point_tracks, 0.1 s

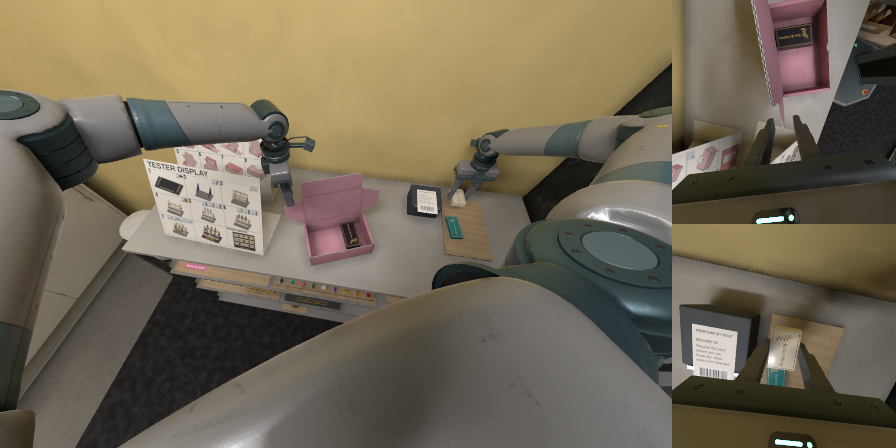R 492 -111 906, 0 53 85, 99 10 -7, 50. L -148 -84 707, 0 54 84, 22 82 -53, 34. Base. Head -26 57. Camera 1656, 0 -54 -84
0: (471.9, 174.3, 0.804)
1: (447.8, 194.7, 0.908)
2: (465.5, 196.3, 0.904)
10: (280.4, 168.0, 0.606)
11: (289.2, 203.0, 0.693)
12: (287.3, 190.0, 0.721)
base: (0.000, 0.000, 0.000)
head: (-0.451, 1.001)

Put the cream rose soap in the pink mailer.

0: (467.6, 169.4, 0.757)
1: (443.3, 191.8, 0.860)
2: (460.8, 193.0, 0.857)
10: (280.4, 168.2, 0.605)
11: (289.2, 203.2, 0.692)
12: (287.3, 190.1, 0.720)
